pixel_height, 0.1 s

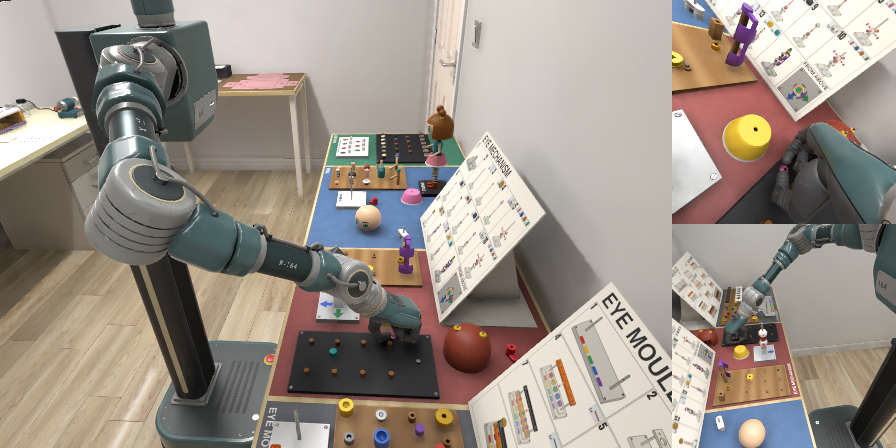R 92 619 579, 0 100 0, 94 0 34, 2, tips 17 33 106, 19 58 107, 6 43 71, -10 40 64, -21 39 58. Base. Camera 615, -2 52 85, 100 4 0

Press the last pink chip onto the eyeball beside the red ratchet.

R393338000500500500498t500503499i500497499m500500497r500500498l500500498 B500500500
